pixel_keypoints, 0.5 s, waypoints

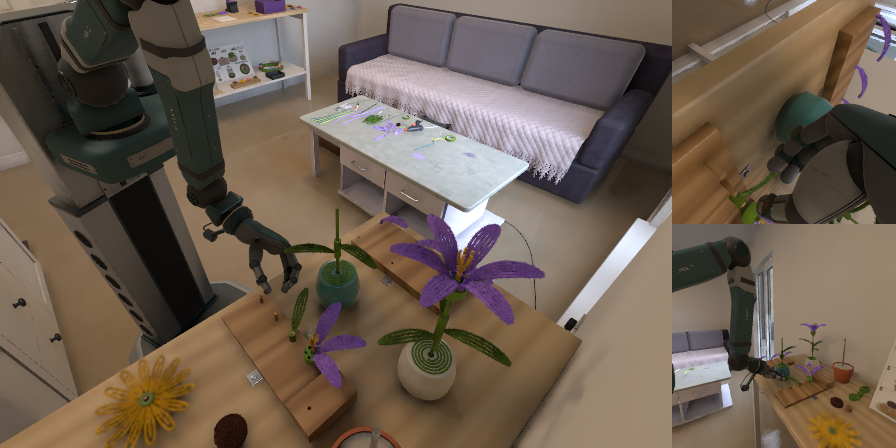R -117 121 674, 22 90 -37, 89 -3 46, 22, tips 15 28 124, 24 65 126, 6 65 125. Base. Camera 1443, -1 -75 -66

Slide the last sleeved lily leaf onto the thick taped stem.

R422527530438592497448596512t500500499i500500499m500500500 B500500500
